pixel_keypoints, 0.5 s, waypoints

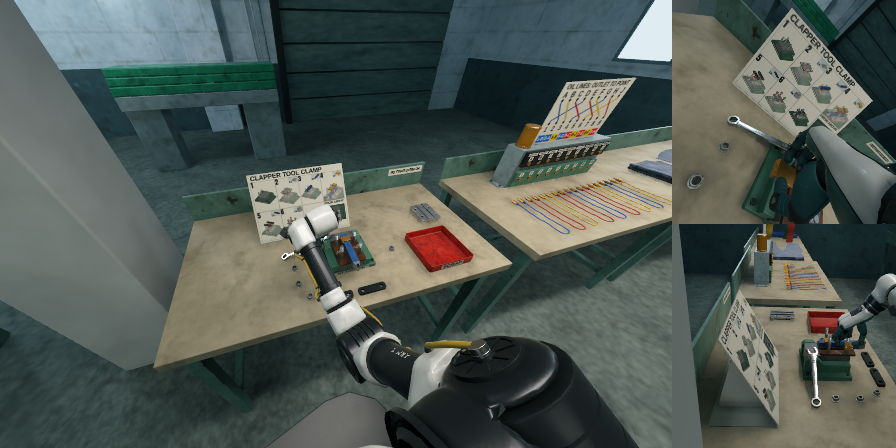R -68 76 793, 7 75 66, -29 -62 73, 12, tips 18 28 107, 18 64 108, 6 45 62, -10 42 56, -22 42 51. Base. Camera 1568, 0 -76 -65

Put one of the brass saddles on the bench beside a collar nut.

R467529590471564587470559575t500505497i501494497m500500500r500500500l501499500 B500500500
